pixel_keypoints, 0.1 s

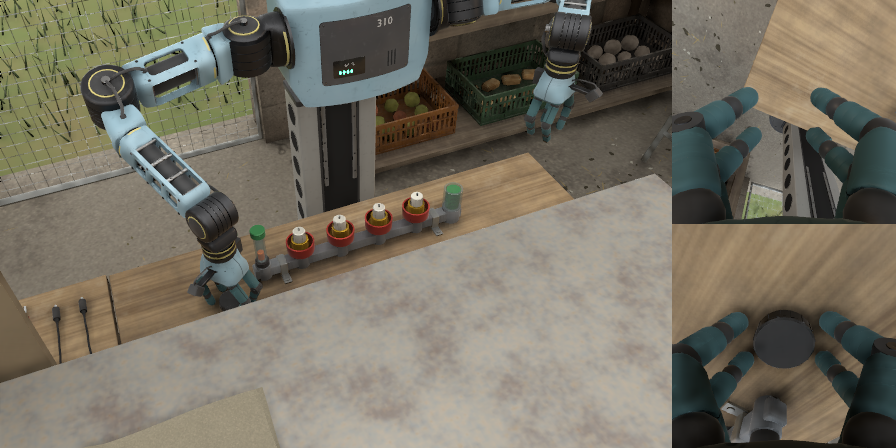R -201 145 1235, 3 71 70, -89 -31 35, 54, tips 18 -35 131, 19 35 131, -19 35 131, -19 -35 131. L 449 -209 1369, 3 71 71, -67 53 -51, 39, tips 19 28 131, 19 -27 131, -19 -27 131, -19 27 131. Base. Camera 1783, -3 -71 -70

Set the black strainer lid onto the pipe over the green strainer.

R385548500408618502383603498t500509500i500491500m500491500r500509500 L719281500701362501713345499i500500500m500500500r500500500 B500500500
